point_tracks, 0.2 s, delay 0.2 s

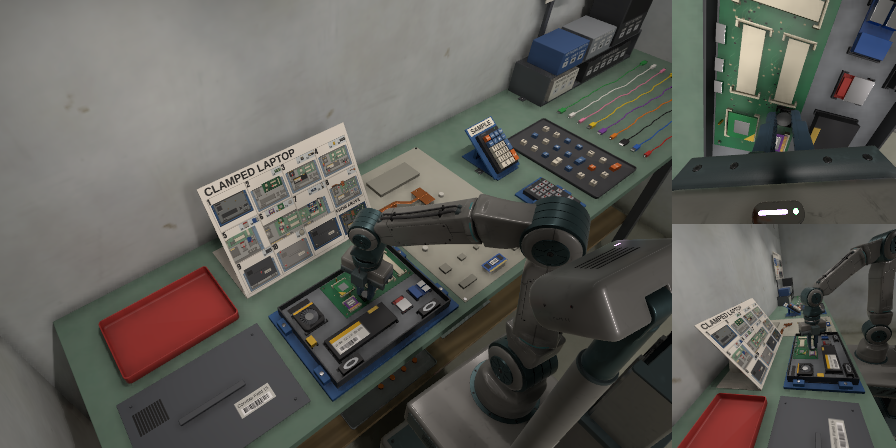R 71 163 1136, 2 68 73, 84 39 -38, 18. Base. Camera 986, -2 -68 -73
0: (366.1, 259.7, 1.048)
1: (357.9, 287.4, 1.143)
2: (371.5, 294.3, 1.129)
base: (0.000, 0.000, 0.000)

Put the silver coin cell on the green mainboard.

0: (366.0, 259.7, 1.048)
1: (355.2, 286.1, 1.146)
2: (374.1, 295.8, 1.126)
